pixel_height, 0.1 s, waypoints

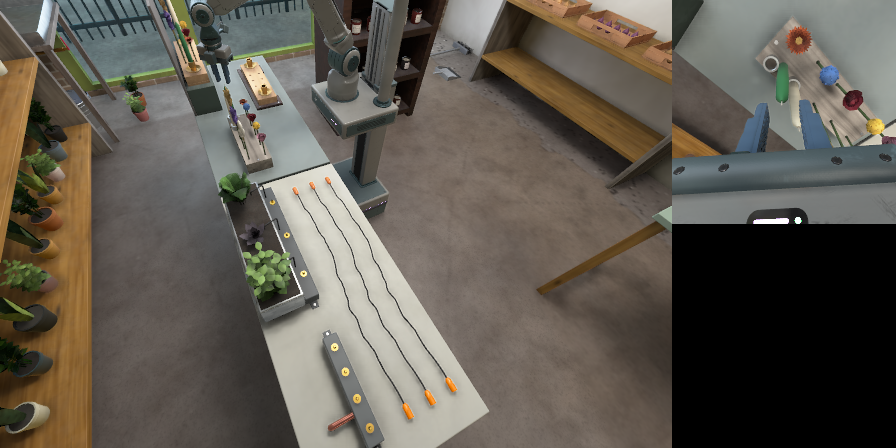R -422 616 1082, 0 100 1, 97 0 -25, 31. Base. Camera 873, 3 83 55, 100 -4 0

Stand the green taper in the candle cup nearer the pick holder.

R223082240500500500497 B500500500
